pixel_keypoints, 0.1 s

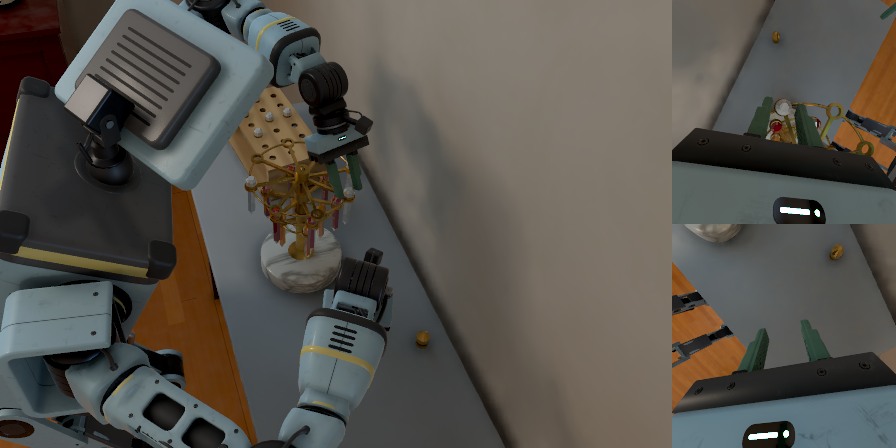R 32 185 1185, -3 46 89, 100 9 -1, 45. L 23 -71 1328, 22 89 39, -83 38 -40, 33. Base. Camera 1220, 5 -67 -74

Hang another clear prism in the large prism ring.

R521620500 L497344488 B500500500
